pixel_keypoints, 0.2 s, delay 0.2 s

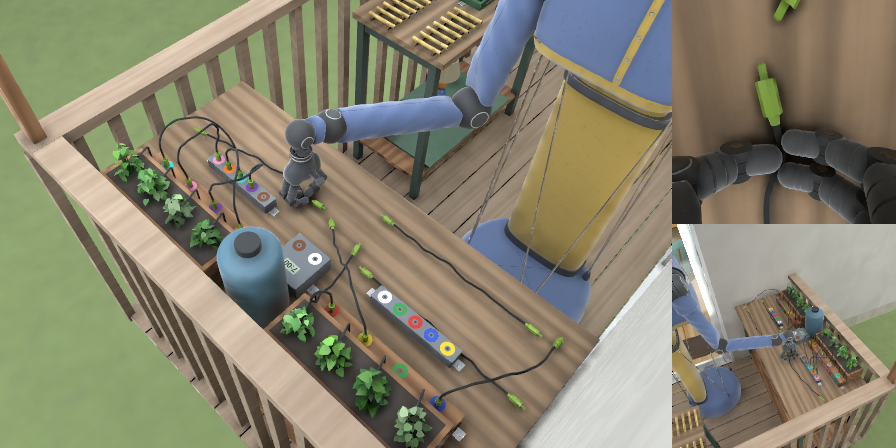R -92 -76 1737, 0 58 82, -78 51 -36, 0, tips 0 -13 158, 15 7 160, -15 6 160. Base. Camera 2195, 0 -58 -81

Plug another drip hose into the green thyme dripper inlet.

R466419500472455502463464498t500490500i500514500m500515500 B500500500
